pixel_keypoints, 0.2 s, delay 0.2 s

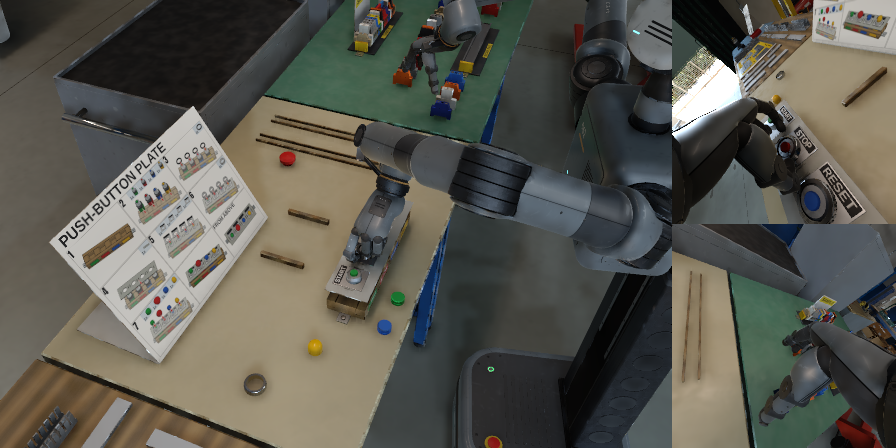R 215 -367 1558, 0 71 71, -45 -63 63, 96, tips 17 -13 122, 29 106 123, 6 107 125, -18 107 121. L 61 56 1247, -1 72 69, 49 -60 64, 28, tips 18 -16 108, 27 -76 110, 6 -45 64, -13 -42 58. Base. Camera 991, 0 -71 -71

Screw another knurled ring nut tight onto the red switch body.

R589215500 L532471504526528502535548504t499499499i500500499m500501510r500501507 B500500500
